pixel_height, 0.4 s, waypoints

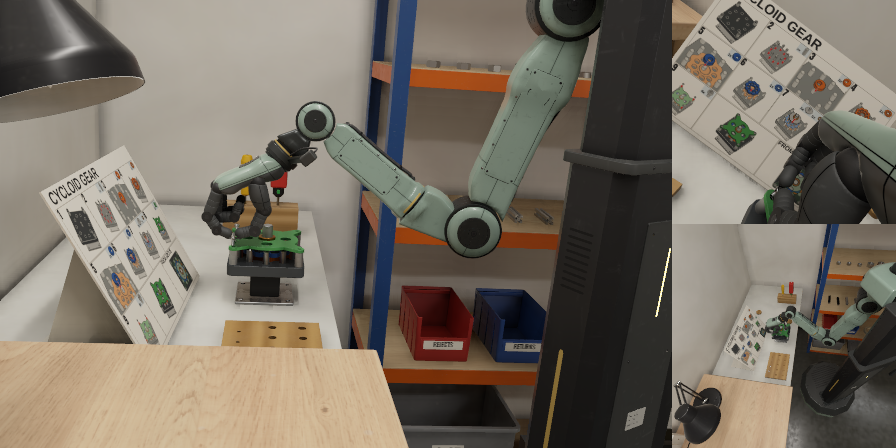R -165 358 1189, -8 99 -7, -99 -9 -9, 0, tips 22 43 129, 25 66 131, 8 52 83, -13 50 73. Base. Camera 487, 2 26 97, 100 -7 0

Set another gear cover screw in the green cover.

R231244117500500500500t501502499i500497499m500500500r500500500 B500500500
